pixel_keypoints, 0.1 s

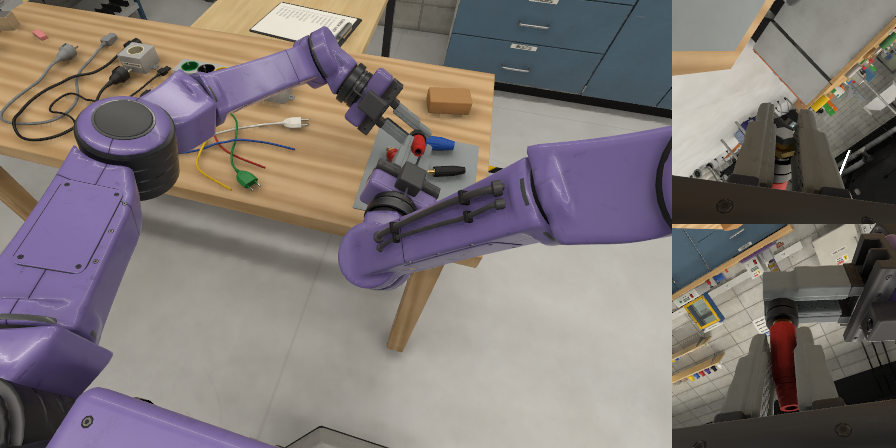R 122 -113 575, 35 -74 57, -89 -45 -4, 21. L 141 -147 631, 80 59 13, 58 -69 -45, 18. Camera 576, 0 -58 -81

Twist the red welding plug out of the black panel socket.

R557475485583397488571388489 L525304503585363508577377495
